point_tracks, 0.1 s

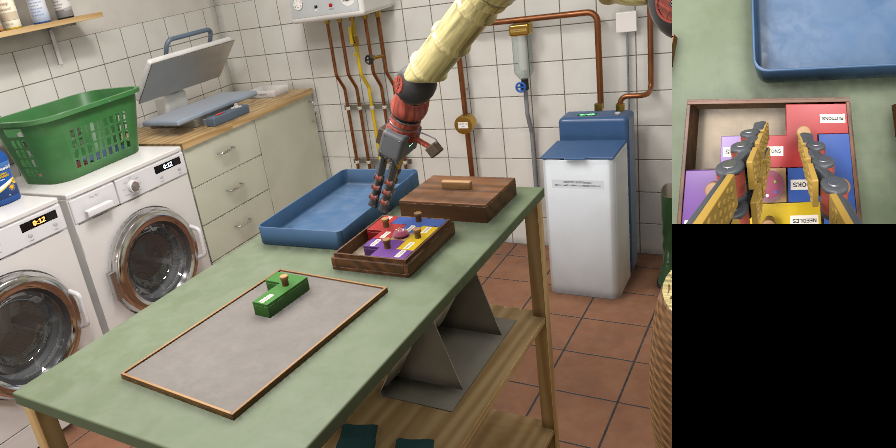R 106 -58 1535, -19 79 59, 52 -43 74, 27. Camera 629, -17 -92 -35
0: (395.7, 150.8, 1.465)
1: (377.8, 201.2, 1.518)
2: (387.8, 192.6, 1.553)

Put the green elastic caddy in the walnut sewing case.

0: (387.8, 150.2, 1.451)
1: (369.4, 203.3, 1.493)
2: (378.4, 193.3, 1.537)
